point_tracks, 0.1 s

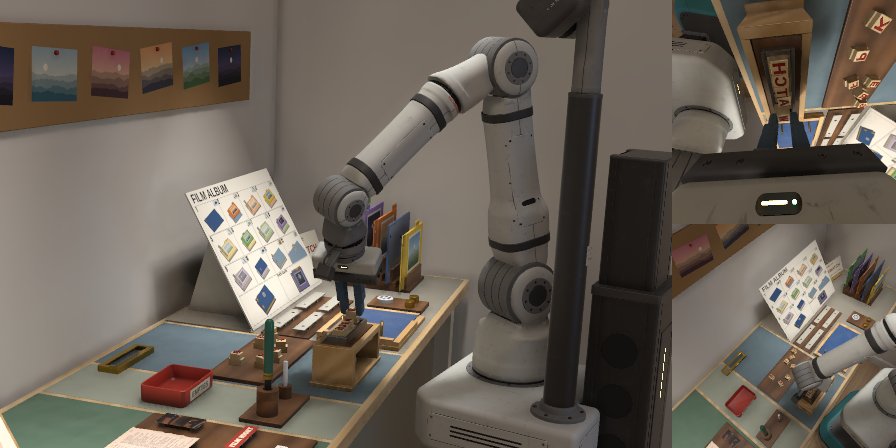R 29 144 1696, 9 81 58, -95 -10 29, 17. Camera 581, 4 -98 -19
0: (345.3, 251.0, 1.627)
1: (361.4, 306.6, 1.691)
2: (341.4, 304.0, 1.702)

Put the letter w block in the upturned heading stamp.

0: (345.1, 253.8, 1.627)
1: (358.7, 309.0, 1.693)
2: (343.7, 307.0, 1.701)
